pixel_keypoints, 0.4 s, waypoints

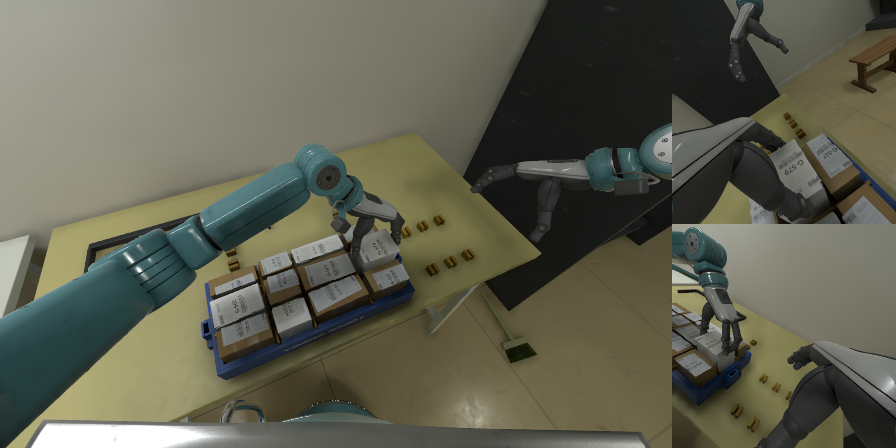R 318 -23 518, -33 72 62, -49 -69 54, 96, tips 16 -21 118, 21 115 119, 4 116 120. L 84 43 572, 4 76 64, -92 27 -27, 79, tips 15 -1 125, 21 -96 127, 4 -94 125. Base. Head 1 52. Camera 611, 0 -62 -79

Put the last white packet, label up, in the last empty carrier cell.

R716399500t499499500i500500500m500501500 L539465565519543549553526542t500489501i500503501m500506500 B500500500 E499500
